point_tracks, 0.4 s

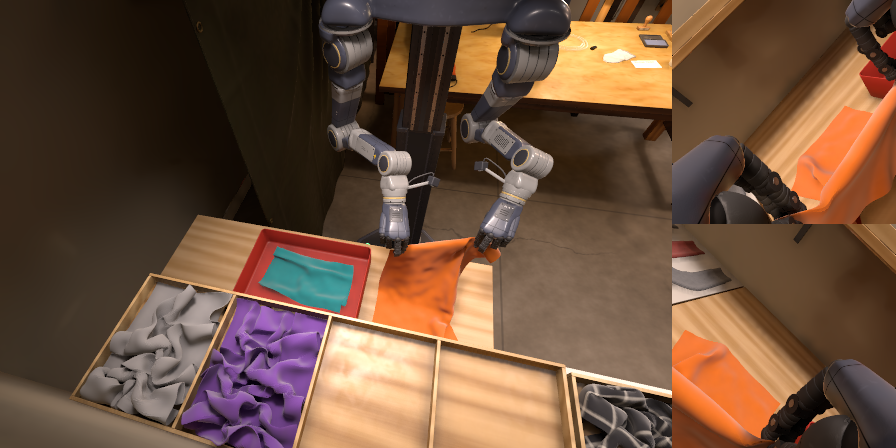R 174 70 942, 6 71 70, -5 70 -71, 0, tips 14 39 125, 25 48 125, 7 52 126, -10 43 56, -22 42 51. L 384 56 898, -1 69 73, 58 -59 56, 0, tips 16 -38 125, 25 -48 125, 7 -50 127, -10 -43 56, -22 -41 51. Base. Camera 1017, -7 -60 -80
0: (400.8, 217.1, 0.858)
1: (397.3, 245.6, 0.949)
2: (397.9, 251.0, 0.935)
3: (0.014, 0.039, 0.125)
4: (0.025, 0.048, 0.125)
5: (0.007, 0.052, 0.126)
6: (-0.010, 0.043, 0.056)
7: (-0.022, 0.042, 0.051)
10: (496.3, 212.0, 0.810)
11: (481.2, 241.8, 0.903)
12: (478.7, 246.5, 0.892)
13: (0.016, -0.038, 0.125)
14: (0.025, -0.048, 0.125)
15: (0.007, -0.050, 0.127)
16: (-0.010, -0.043, 0.056)
17: (-0.022, -0.041, 0.051)
base: (0.000, 0.000, 0.000)

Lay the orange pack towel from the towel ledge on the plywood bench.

0: (401.3, 219.3, 0.910)
1: (397.7, 243.5, 1.007)
2: (398.3, 248.9, 0.994)
3: (0.021, 0.086, 0.097)
4: (0.016, 0.027, 0.113)
5: (0.004, 0.030, 0.112)
7: (-0.021, 0.042, 0.051)
10: (488.8, 213.3, 0.870)
11: (476.6, 239.2, 0.966)
12: (474.0, 243.8, 0.956)
13: (0.021, -0.083, 0.098)
14: (0.016, -0.027, 0.114)
15: (0.003, -0.026, 0.110)
17: (-0.021, -0.041, 0.051)
